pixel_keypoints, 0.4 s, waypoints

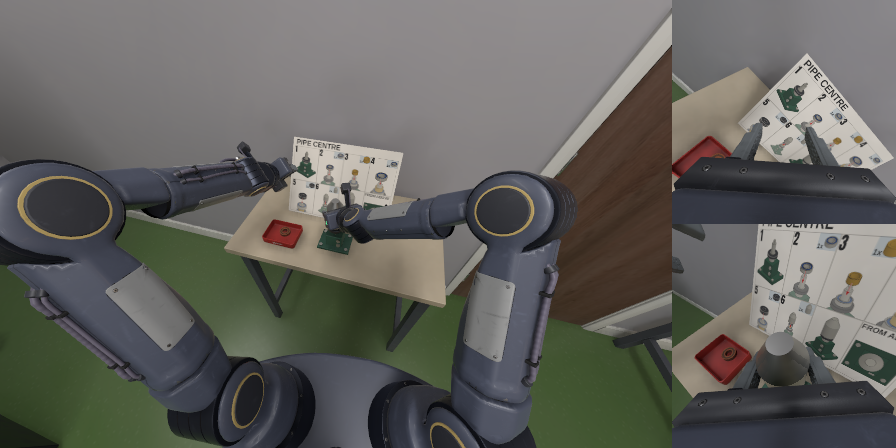R -7 -42 753, -30 -21 93, 93 -28 24, 55. L -162 -158 719, 15 -24 96, 84 -49 -25, 60. Base. Head 7 48. Camera 692, 0 -66 -75

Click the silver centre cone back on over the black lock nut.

R509499530489492528506484524 B500500500
